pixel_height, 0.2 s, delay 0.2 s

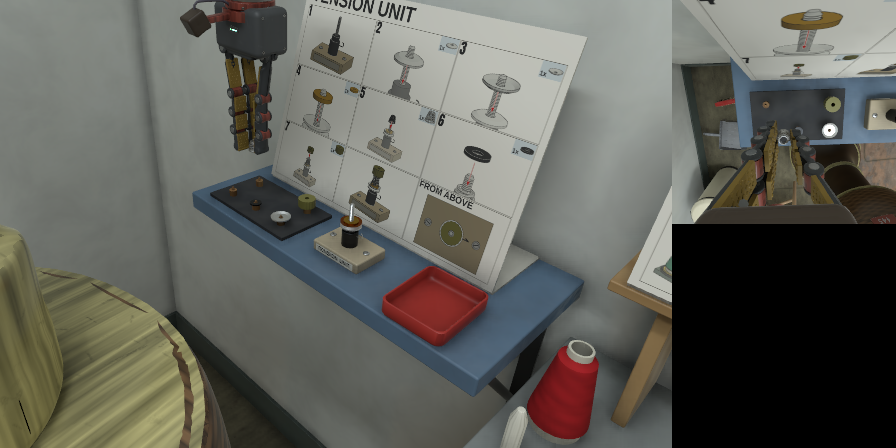R -101 305 739, 1 100 0, 71 0 -70, 16. Base. Camera 409, 2 51 86, 100 -5 0

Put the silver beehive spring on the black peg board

R241165047501500501498 B500500500
